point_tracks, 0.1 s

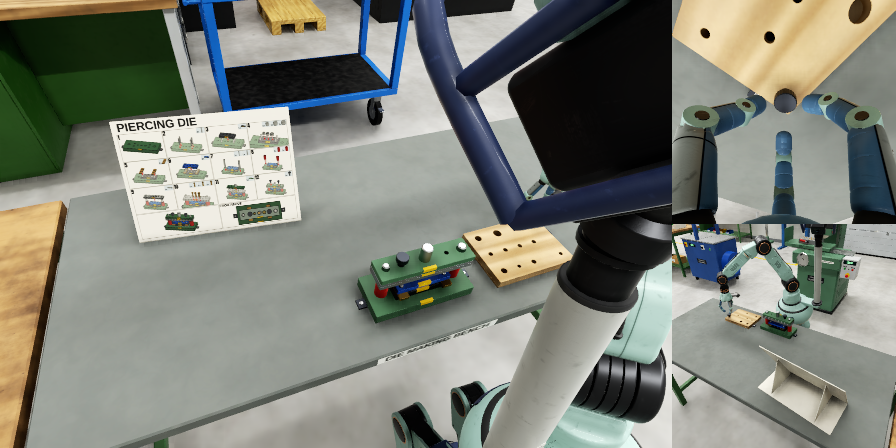R 542 -42 991, -3 68 73, -48 -65 58, 40, tips 0 -28 147, 25 14 147, -24 14 146. Base. Camera 759, 3 -69 -73
0: (563.2, 171.3, 0.903)
1: (551.0, 214.3, 0.973)
2: (532.5, 199.9, 1.009)
3: (0.000, -0.028, 0.147)
4: (0.025, 0.014, 0.147)
5: (-0.024, 0.014, 0.146)
base: (0.000, 0.000, 0.000)

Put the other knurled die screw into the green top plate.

0: (562.1, 172.6, 0.906)
1: (549.9, 215.3, 0.977)
2: (531.6, 200.9, 1.012)
